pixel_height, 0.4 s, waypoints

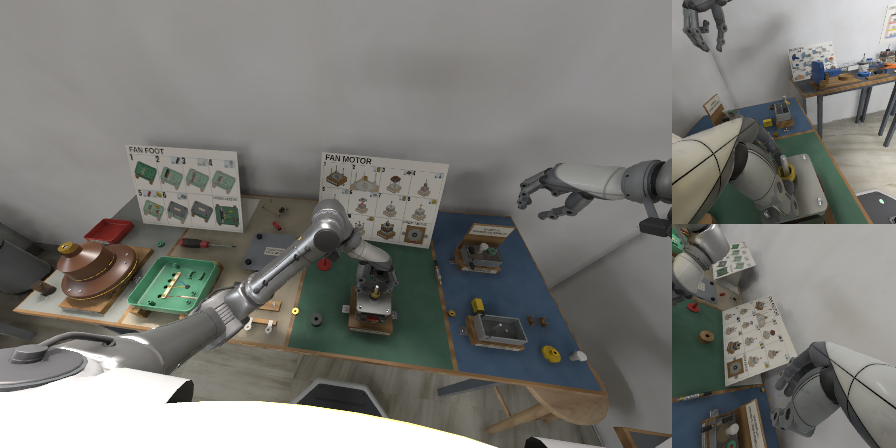R 445 355 356, 11 96 25, -59 -14 80, 24, tips 15 30 134, 25 70 135, 7 71 135, -11 44 71. L 100 550 246, 4 91 -42, -100 3 -2, 10, tips 17 -31 122, 18 -69 123, 7 -47 72, -11 -45 64. Base. Head 7 49. Camera 682, 0 75 66, 100 0 0

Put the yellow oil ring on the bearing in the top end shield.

R534207328500500500501t500500500i500500500m500500499r500500500 L373293132500500500490t499496499i500503499m500500500r500500500 B501500500
